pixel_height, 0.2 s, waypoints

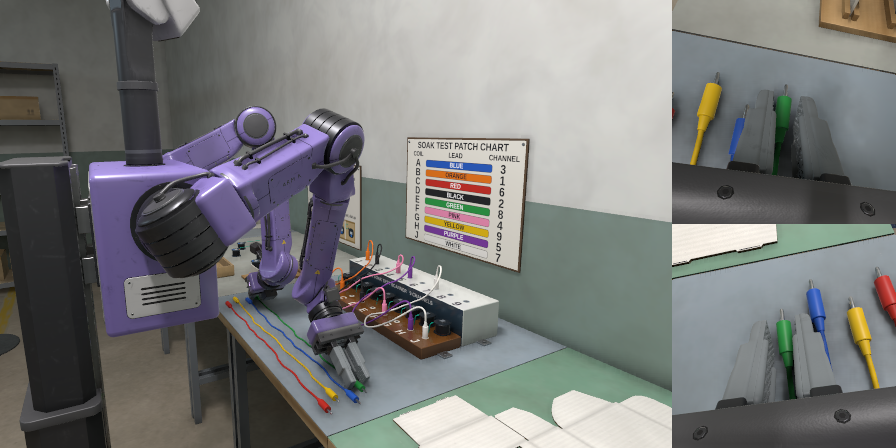R 32 443 779, 40 58 -71, -87 0 -49, 19. L -228 443 1238, -41 57 71, 87 0 50, 18. Base. Camera 462, 0 20 98, 100 1 0

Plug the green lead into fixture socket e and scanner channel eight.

R355376018499500499485 L255292019500500500485
